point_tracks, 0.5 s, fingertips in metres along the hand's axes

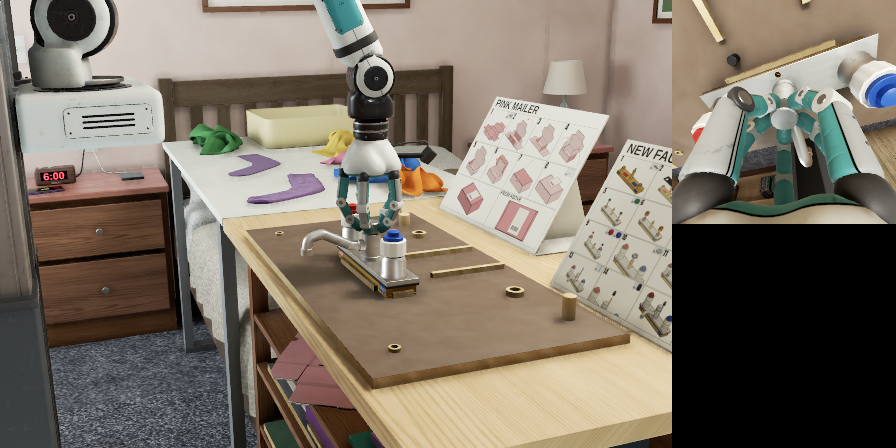R 62 -2 1341, 2 97 26, -81 17 -55, 25, tips 0 -20 147, 19 -7 147, 13 17 146, -12 17 146, -20 -6 147. Base. Camera 457, -2 -97 -26
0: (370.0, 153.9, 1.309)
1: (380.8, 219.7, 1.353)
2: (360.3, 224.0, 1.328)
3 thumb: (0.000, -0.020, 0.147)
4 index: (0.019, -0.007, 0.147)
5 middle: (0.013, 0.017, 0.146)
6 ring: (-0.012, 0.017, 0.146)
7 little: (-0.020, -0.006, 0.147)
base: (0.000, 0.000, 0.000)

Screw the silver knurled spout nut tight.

0: (369.7, 153.7, 1.309)
1: (378.2, 220.5, 1.346)
2: (362.4, 222.8, 1.334)
3 thumb: (0.000, -0.008, 0.141)
4 index: (0.003, 0.000, 0.137)
5 middle: (0.004, 0.005, 0.138)
6 ring: (-0.004, 0.005, 0.139)
7 little: (-0.003, -0.004, 0.138)
